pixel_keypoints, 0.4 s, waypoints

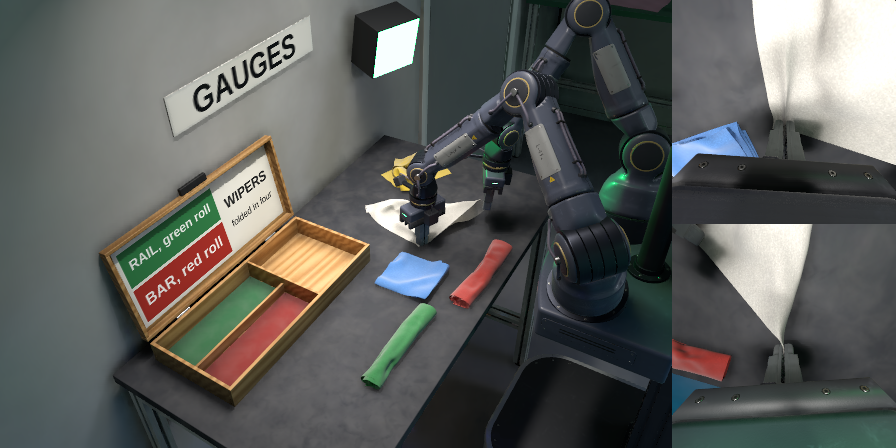R 399 -53 1665, -2 78 63, 16 -62 77, 2. L 223 41 1636, 6 78 62, 85 -37 38, 2. Base. Camera 1068, -7 -79 -62

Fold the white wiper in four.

R657413500649472502649466498 L586467502588520501583524502 B500500500
